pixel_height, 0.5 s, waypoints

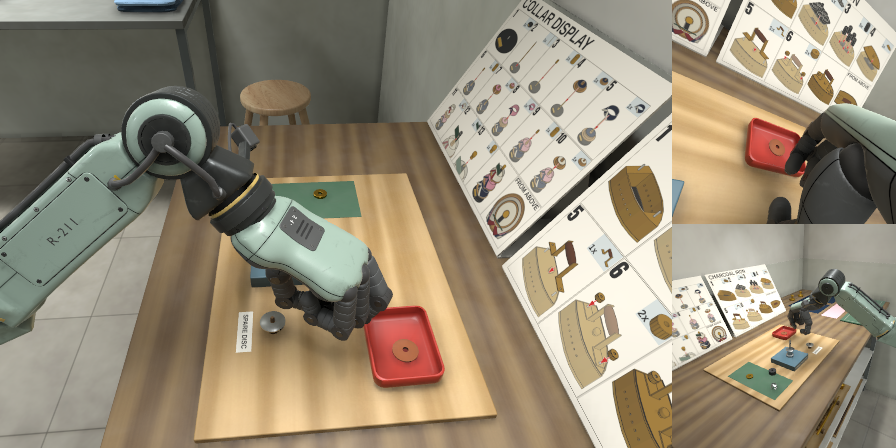R 3 421 332, 6 100 -2, 96 -6 -29, 16, tips 22 32 129, 23 81 130, 8 53 90, -13 48 80. Camera 480, 2 65 76, 100 -3 0

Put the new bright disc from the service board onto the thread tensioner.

R277310051500461502501t500500500i500501500m500500500r500500500
